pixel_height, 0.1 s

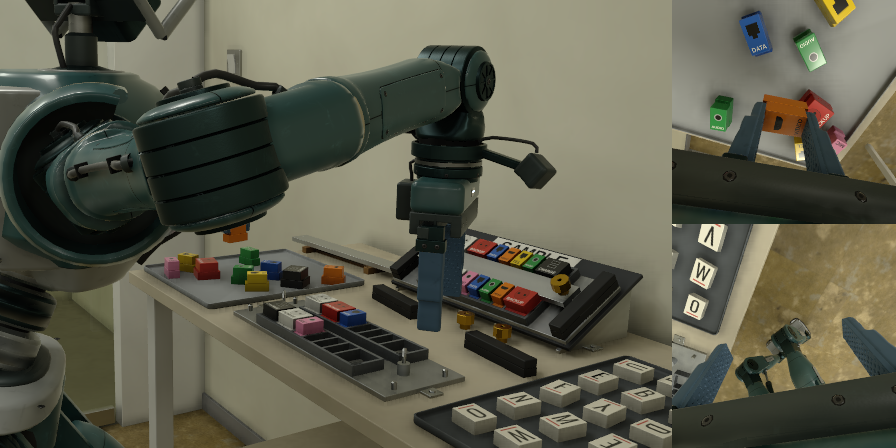R 108 223 767, 0 100 0, -29 0 -96, 110. L -189 328 1606, -2 100 1, -73 -1 -68, 36. Base. Camera 435, 1 19 98, 100 -3 0

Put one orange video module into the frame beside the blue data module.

R440298212 L250231107499502500490 B500500500
